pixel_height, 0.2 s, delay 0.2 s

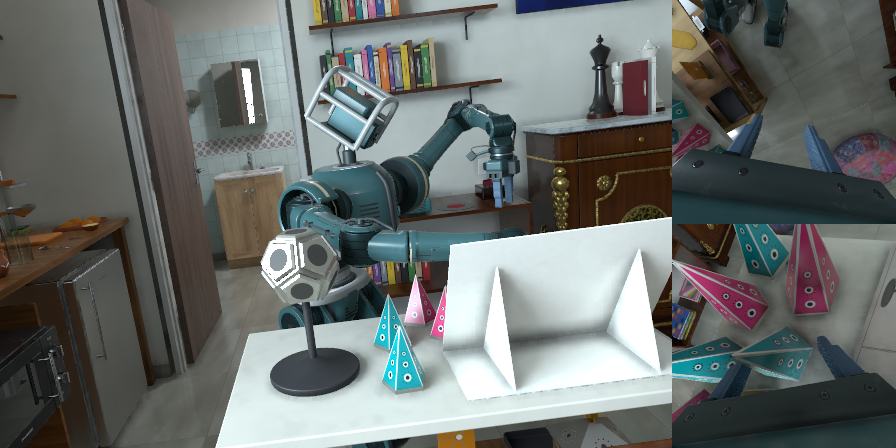R 388 480 1131, 36 83 42, 57 16 -81, 89. L 442 314 1538, 0 100 0, 65 0 76, 58. Base. Camera 512, -2 21 98, 99 12 0

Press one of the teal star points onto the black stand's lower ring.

R540312022500500500500 L503200198500500500447
